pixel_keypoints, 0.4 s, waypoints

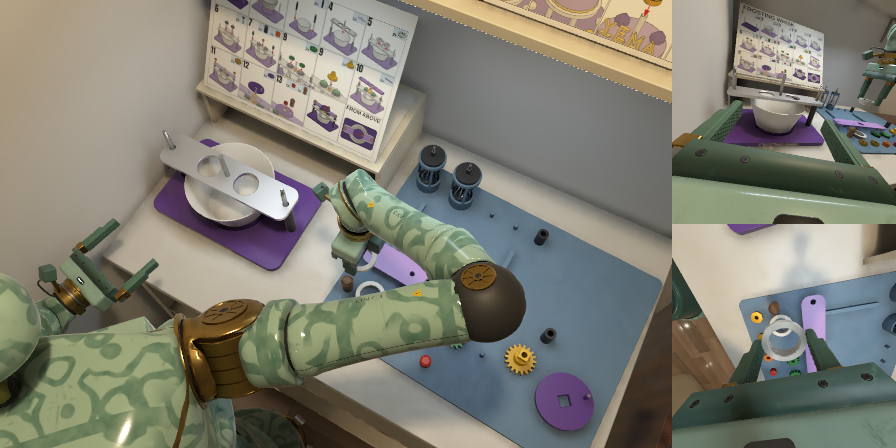R 44 54 1125, 5 44 90, 50 -79 36, 59. L -384 40 1164, 69 -67 25, 72 62 -33, 110. Base. Camera 2025, -4 -44 -90

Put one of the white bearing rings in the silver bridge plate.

R457408495454482497474438494 L246597500 B500500500
